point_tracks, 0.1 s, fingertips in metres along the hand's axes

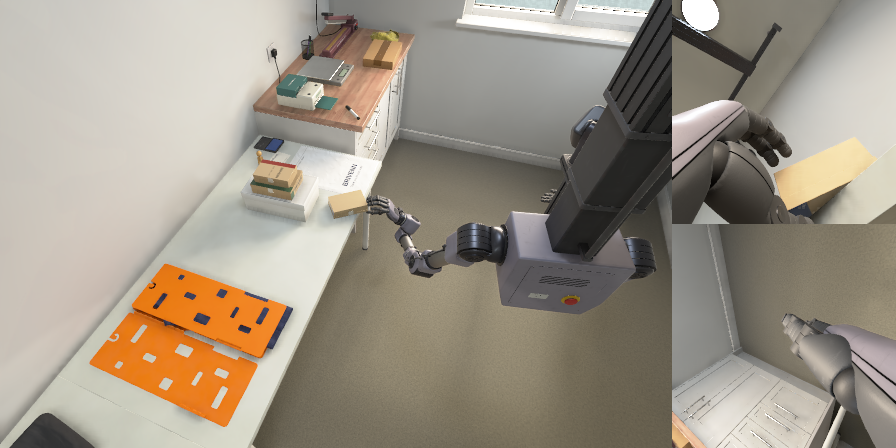R 887 -189 1543, -54 -71 46, 22 41 89, 29, tips 55 104 74, 30 143 97, 5 153 102, -20 145 98, -44 122 85. L 150 -81 1685, -100 -2 7, 4 64 76, 60, tips 15 -8 125, 24 -83 125, 5 -83 126, -14 -83 122, -36 -83 109. Base. Camera 1259, -4 -64 -76
0: (575.0, 196.7, 1.488)
1: (552.5, 173.9, 1.521)
2: (549.0, 180.1, 1.565)
3 thumb: (0.055, 0.104, 0.074)
4 index: (0.030, 0.143, 0.097)
5 middle: (0.005, 0.153, 0.102)
6 ring: (-0.020, 0.145, 0.098)
7 little: (-0.044, 0.122, 0.085)
10: (395.4, 205.4, 1.677)
11: (368.2, 210.8, 1.716)
12: (368.7, 198.7, 1.655)
13 thumb: (0.015, -0.008, 0.125)
14 index: (0.024, -0.083, 0.125)
15 middle: (0.005, -0.083, 0.126)
16 ring: (-0.014, -0.083, 0.122)
17 little: (-0.036, -0.083, 0.109)
base: (0.000, 0.000, 0.000)

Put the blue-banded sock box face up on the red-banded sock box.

0: (575.1, 196.7, 1.488)
1: (552.5, 173.8, 1.521)
2: (549.1, 180.1, 1.565)
10: (392.3, 205.1, 1.677)
11: (365.1, 210.5, 1.714)
12: (365.5, 198.8, 1.656)
13 thumb: (0.015, -0.009, 0.125)
14 index: (0.024, -0.082, 0.125)
